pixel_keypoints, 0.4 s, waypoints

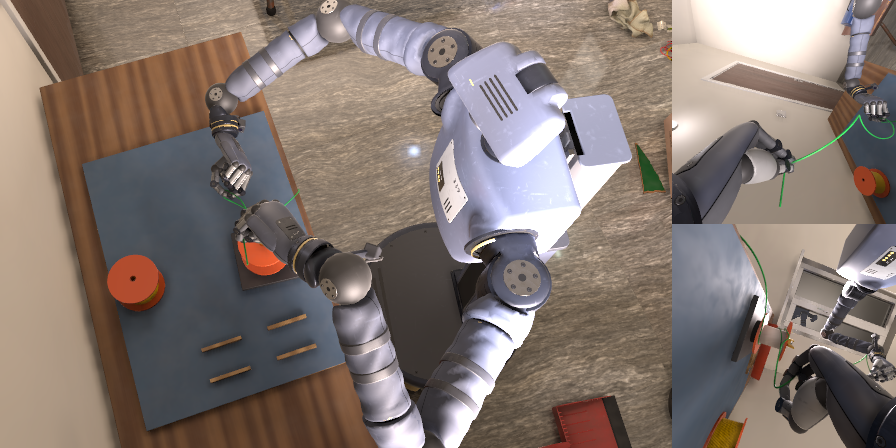R -256 -60 1565, -47 88 -1, 84 44 -30, 0, tips 17 41 106, 20 50 108, 6 45 63, -10 43 56, -22 42 51. L -143 18 1125, -69 23 69, 31 95 -1, 0, tips 16 -44 125, 24 -51 126, 7 -48 126, -10 -43 56, -22 -42 51. Base. Camera 2355, 1 -36 -93

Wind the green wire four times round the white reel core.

R386443468352502487359513485t503519487i504482486m500500501r500500500l500500500 L447534473400567474396548474t502475490i496514495m498512493r500500500l501501500 B500500500
